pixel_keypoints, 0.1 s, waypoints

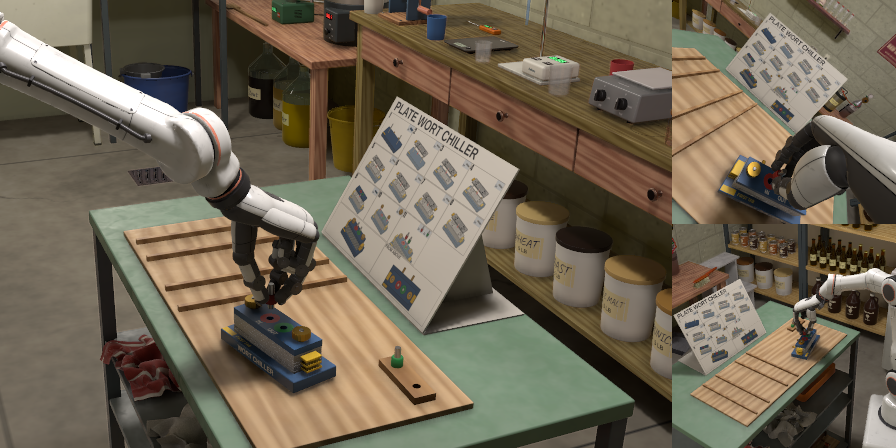R -98 99 1481, -4 92 40, 84 -19 51, 5, tips 21 52 176, 35 79 178, 8 78 177, -15 61 79, -31 60 72. Base. Camera 806, 3 -92 -40

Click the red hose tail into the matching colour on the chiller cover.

R435491501428602502439598500t505533487i494480491m499486492r500500500l501499501 B500500500
